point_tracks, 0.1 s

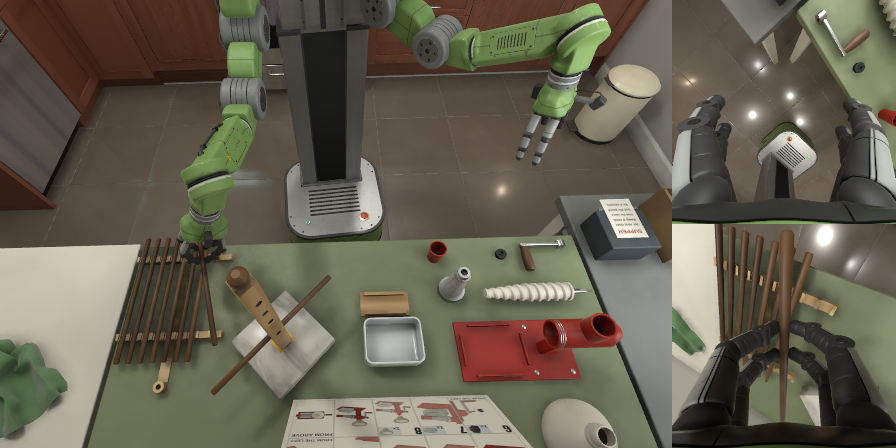R -318 68 827, -33 59 73, 87 -10 48, 7, tips 19 -10 147, 18 13 147, -18 11 147, -18 -12 146. L 499 -207 853, 16 61 78, -63 67 -39, 126, tips 18 74 147, 18 -74 147, -18 -74 147, -18 74 147. Base. Camera 854, -2 -50 -86
0: (203.4, 221.6, 0.739)
1: (194.4, 252.5, 0.820)
2: (206.5, 250.9, 0.833)
3: (0.019, -0.010, 0.147)
4: (0.018, 0.013, 0.147)
5: (-0.018, 0.011, 0.147)
6: (-0.018, -0.012, 0.146)
10: (556.0, 94.1, 0.759)
11: (527.6, 156.0, 0.824)
12: (551.4, 121.4, 0.881)
13: (0.018, 0.074, 0.147)
14: (0.018, -0.074, 0.147)
15: (-0.018, -0.074, 0.147)
16: (-0.018, 0.074, 0.147)
base: (0.000, 0.000, 0.000)

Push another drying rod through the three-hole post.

0: (199.7, 213.9, 0.729)
1: (193.0, 248.6, 0.809)
2: (201.8, 246.5, 0.820)
3: (0.019, -0.002, 0.144)
4: (0.018, 0.001, 0.143)
5: (-0.018, 0.000, 0.142)
6: (-0.018, -0.002, 0.142)
10: (556.1, 94.1, 0.759)
11: (527.7, 156.0, 0.824)
12: (551.4, 121.5, 0.881)
